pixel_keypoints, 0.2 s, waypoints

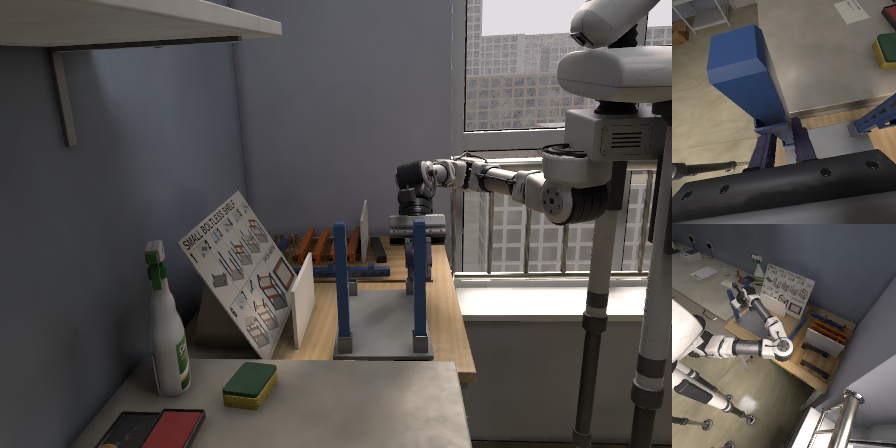R 162 98 1074, -2 88 -47, -100 3 9, 21. Base. Camera 579, -5 -96 -28

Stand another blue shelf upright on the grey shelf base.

R579490502595570502567571503 B499500500
